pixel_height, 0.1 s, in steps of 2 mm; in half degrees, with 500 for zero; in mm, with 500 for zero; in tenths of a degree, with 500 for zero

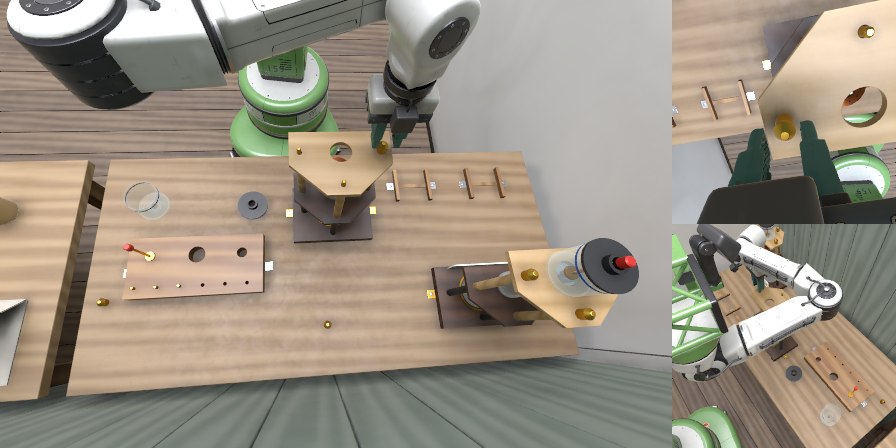R 120 452 311, 1 100 0, -100 1 -7, 28. Base. Camera 1541, 6 95 31, 100 -7 0

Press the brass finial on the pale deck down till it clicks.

R385137545500500500472
